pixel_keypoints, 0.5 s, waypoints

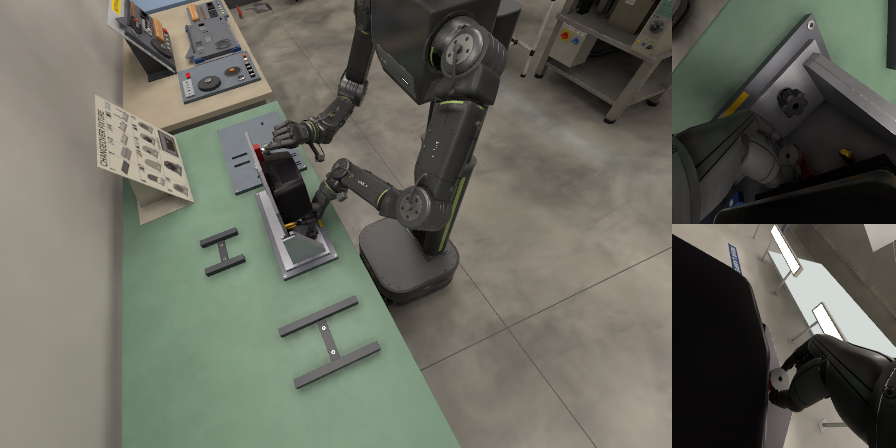R -172 -193 797, -92 37 -14, 18 10 -98, 14, tips 11 21 104, 13 58 105, 6 38 52, -8 36 47, -19 35 43. L -121 -18 934, -93 33 -19, -7 -64 -76, 14, tips 13 -21 104, 14 -58 105, 6 -37 53, -8 -36 47, -18 -35 42. Base. Camera 1701, -11 -57 -82

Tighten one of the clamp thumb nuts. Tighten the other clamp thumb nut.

R477363498432383499434388496t499496500i499504500m500500500r500499500l500500500 L497471501459486493460494508t500503500i499496500m500500500r500500500l500500500 B500500500
